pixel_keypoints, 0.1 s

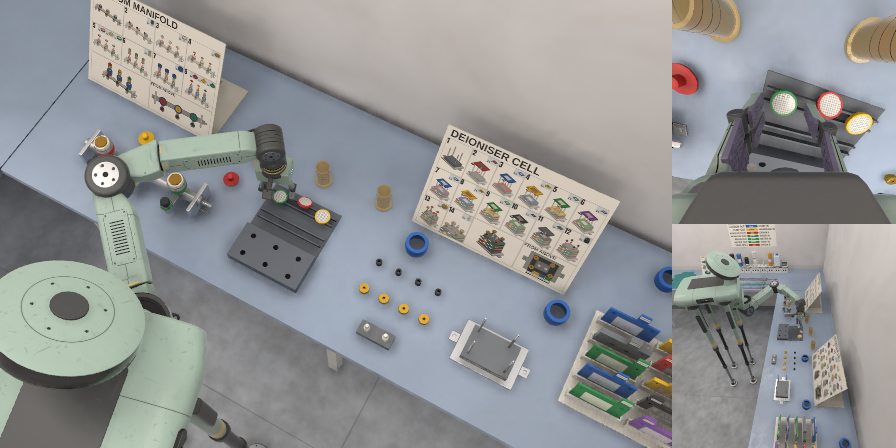R -146 -85 1912, 2 40 92, 98 17 -10, 52. Base. Camera 1771, -2 -40 -92

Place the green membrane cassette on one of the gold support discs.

R438420505 B500500500
